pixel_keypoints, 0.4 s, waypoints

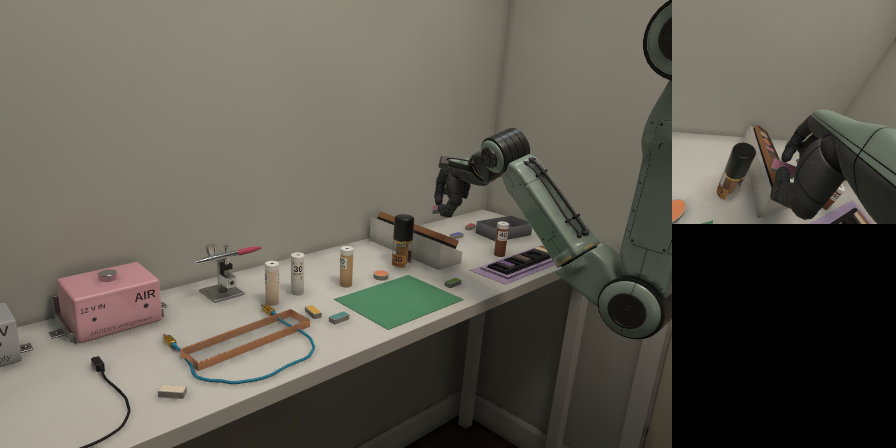R 235 -35 1265, -25 78 58, -1 -60 80, 4, tips 22 39 129, 25 70 131, 8 54 76, -13 52 68. Base. Camera 1280, 3 -95 -31

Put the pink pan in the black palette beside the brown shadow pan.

R665435528644499534646494529t501507497i501494497m500499501r500500500 B500500500
